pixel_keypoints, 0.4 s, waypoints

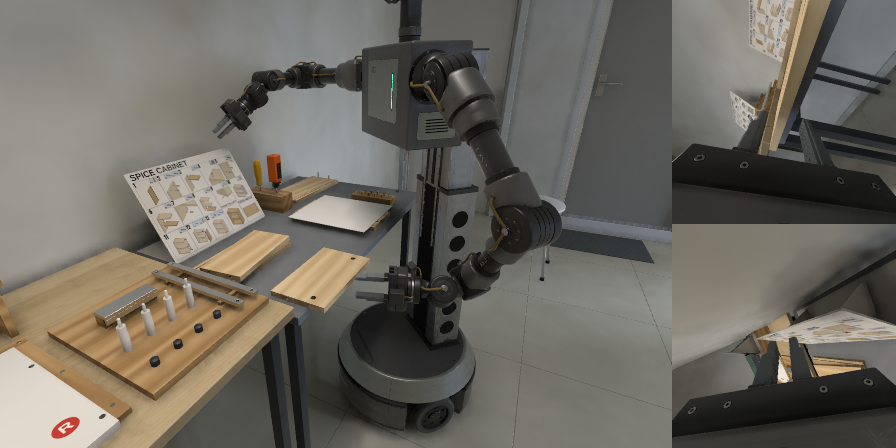R -428 -333 1306, -60 76 -26, 45 59 67, 16. L 64 164 942, -99 -4 15, 2 91 41, 45. Base. Camera 1279, -3 -91 -40

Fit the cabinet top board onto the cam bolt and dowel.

R404330500 L560594508514600505514577511 B500500500
